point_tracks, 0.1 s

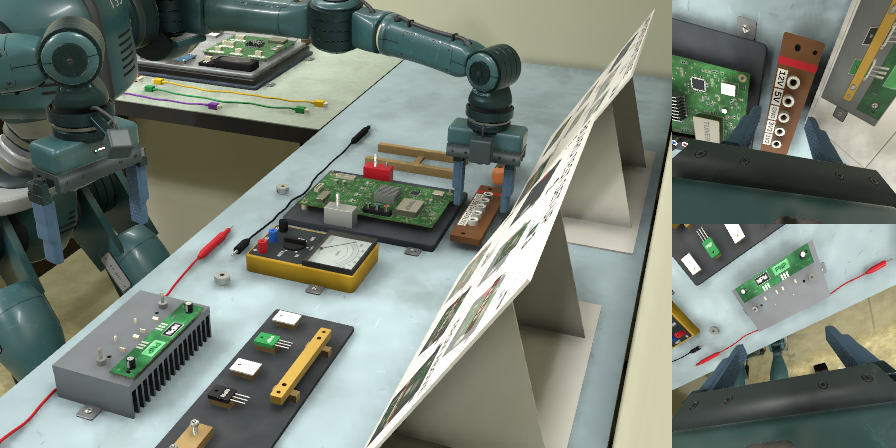R -270 8 979, 0 89 46, -61 36 -71, 110. L 224 -37 1327, 0 89 45, 93 17 -33, 62. Base. Camera 1413, 0 -89 -46
0: (83.1, 131.0, 0.924)
1: (141.1, 210.0, 1.025)
2: (49.2, 252.4, 0.933)
10: (487.3, 125.4, 1.273)
11: (507.0, 203.2, 1.314)
12: (454.9, 194.5, 1.341)
base: (0.000, 0.000, 0.000)

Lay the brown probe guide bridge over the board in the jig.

10: (486.3, 134.9, 1.280)
11: (506.1, 212.0, 1.321)
12: (454.3, 203.3, 1.348)
